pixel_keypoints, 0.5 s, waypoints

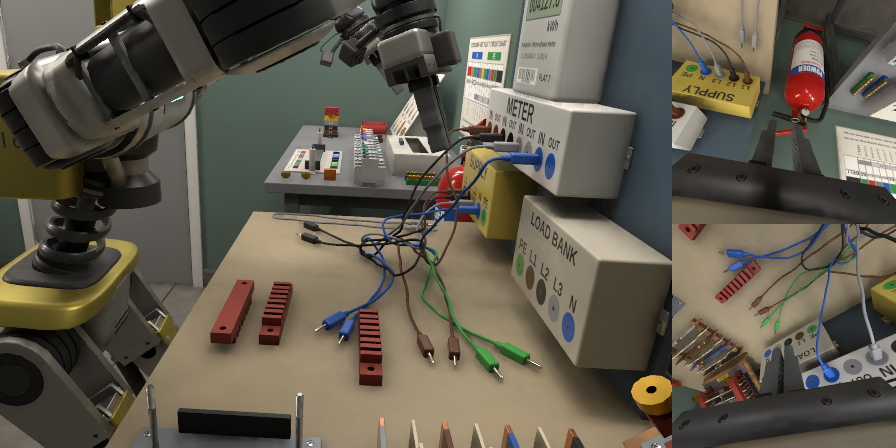R 121 -98 599, 30 94 16, 42 -28 86, 3. L 126 -284 1061, 61 76 24, 4 -32 95, 21. Base. Camera 334, 4 -95 -32

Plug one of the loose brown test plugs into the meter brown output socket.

R563288507561447501580443492 L525223500 B500500500
